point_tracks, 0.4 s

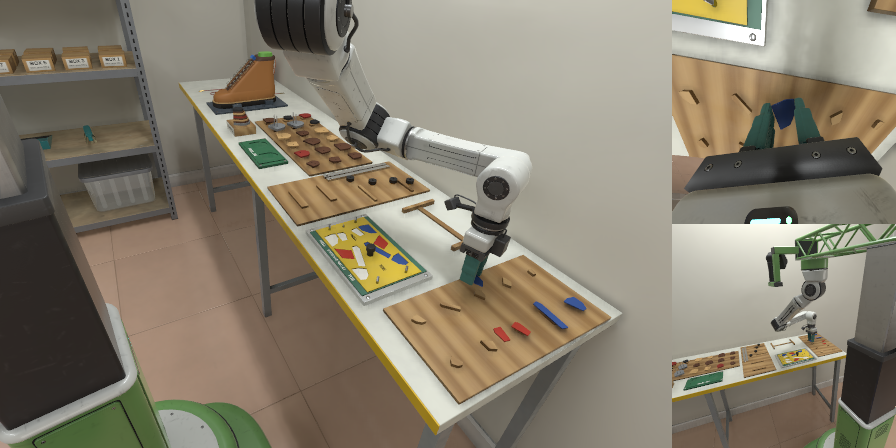R 293 106 820, -5 82 57, 66 -40 63, 31. Base. Camera 1450, 5 -82 -57
0: (485.8, 226.6, 0.751)
1: (465.5, 277.7, 0.804)
2: (475.8, 266.4, 0.836)
base: (0.000, 0.000, 0.000)

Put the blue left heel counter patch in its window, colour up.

0: (436.3, 208.5, 0.785)
1: (419.3, 257.3, 0.841)
2: (431.7, 249.6, 0.866)
